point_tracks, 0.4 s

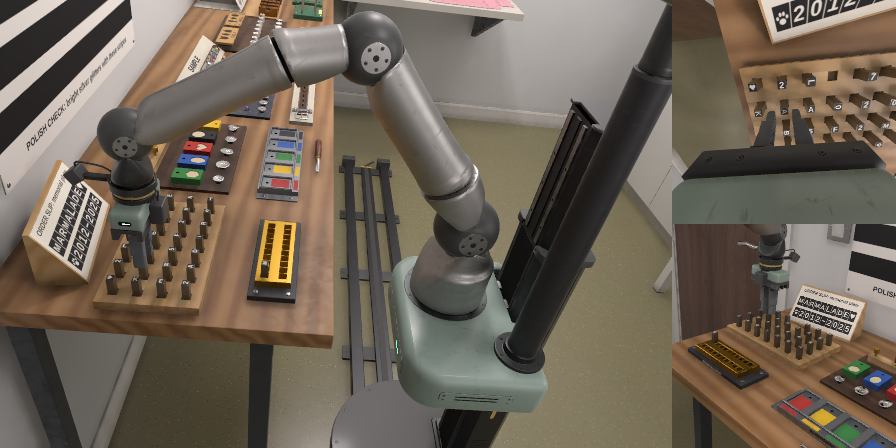R -321 51 898, -11 79 60, -1 -60 80, 23. Base. Camera 687, 11 -79 -60
0: (133.8, 193.8, 0.826)
1: (138.3, 262.0, 0.881)
2: (145.4, 245.2, 0.915)
base: (0.000, 0.000, 0.000)

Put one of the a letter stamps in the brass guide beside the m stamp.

0: (135.3, 205.7, 0.840)
1: (139.7, 272.0, 0.895)
2: (146.6, 255.1, 0.929)
